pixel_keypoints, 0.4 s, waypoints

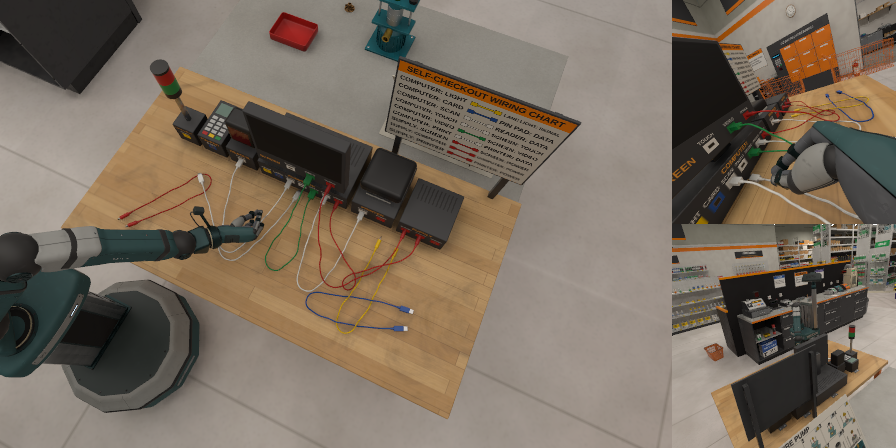R -230 -30 1231, 37 -60 71, 90 43 -10, 0, tips 14 42 124, 20 50 126, 6 44 68. Base. Camera 2088, 0 -35 -94

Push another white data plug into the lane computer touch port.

R390525489t501503499i498497499m500501499 B500500500
